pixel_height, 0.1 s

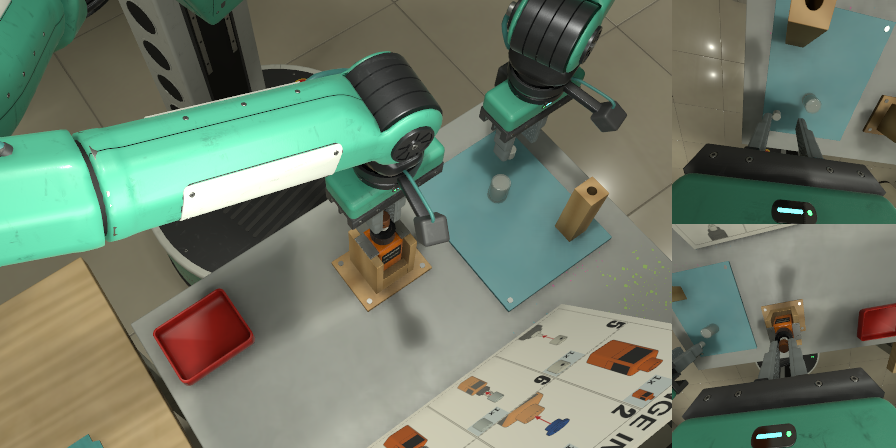R 21 712 350, 0 100 2, -82 1 -57, 14. L 194 789 489, 0 100 -1, -82 -1 -57, 36. Camera 856, -4 90 43, 100 4 0

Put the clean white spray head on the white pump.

R382215143500500500486 L517134061501500500500
